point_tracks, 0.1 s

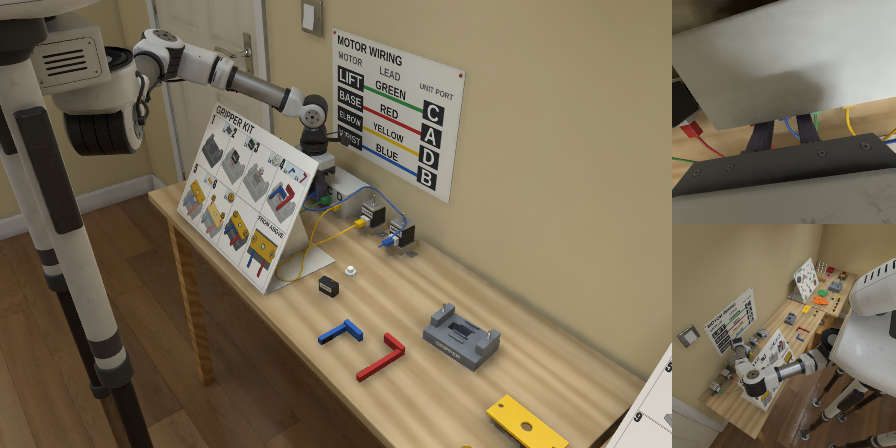R -53 -82 1434, 0 83 56, 61 44 -66, 30. Base. Camera 766, 0 -83 -55
0: (313.5, 149.6, 1.367)
1: (308.8, 187.6, 1.450)
2: (320.1, 195.4, 1.418)
base: (0.000, 0.000, 0.000)

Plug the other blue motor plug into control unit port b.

0: (313.5, 148.5, 1.366)
1: (308.8, 186.6, 1.449)
2: (320.1, 194.4, 1.416)
